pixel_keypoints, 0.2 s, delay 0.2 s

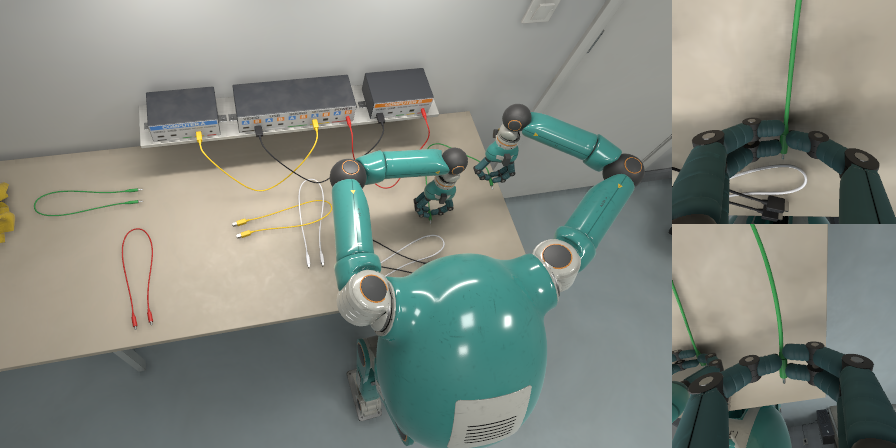R 459 -133 1511, -6 62 79, 100 -3 9, 2, tips 0 -11 131, 12 7 131, -12 9 132. L 284 -31 1545, -14 59 80, 99 5 14, 2, tips 0 11 130, 12 -8 131, -12 -9 131. Base. Camera 1347, 10 -45 -89

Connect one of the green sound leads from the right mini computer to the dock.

R660358483641410473645412472t500525477i500479484m500476482 L604427462595467465591467465t500480484i500517489m500520487
